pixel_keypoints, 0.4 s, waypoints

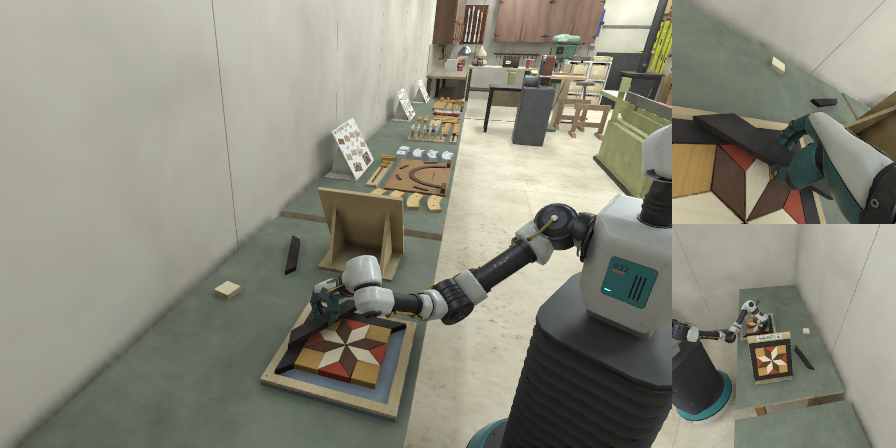R -28 246 1057, -5 88 48, -66 -39 65, 30, tips 15 25 124, 24 70 125, 6 70 125, -10 42 56, -22 42 51. Base. Camera 745, 1 -90 -43

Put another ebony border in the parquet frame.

R491581500493641505485631496t502513497i499492498m500493498r500500500l501499501 B414493550
